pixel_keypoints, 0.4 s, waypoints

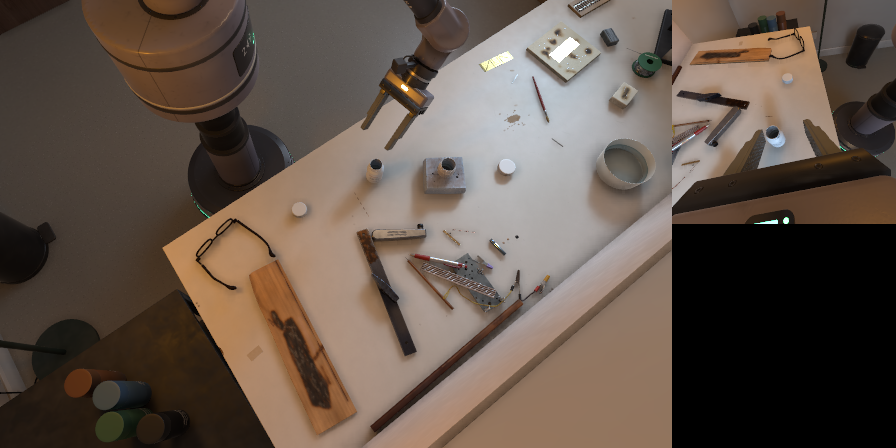R 100 -210 1074, -47 69 55, -71 -67 23, 66. Camera 1873, 0 -34 -94

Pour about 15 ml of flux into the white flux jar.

R572305542564387523533363518
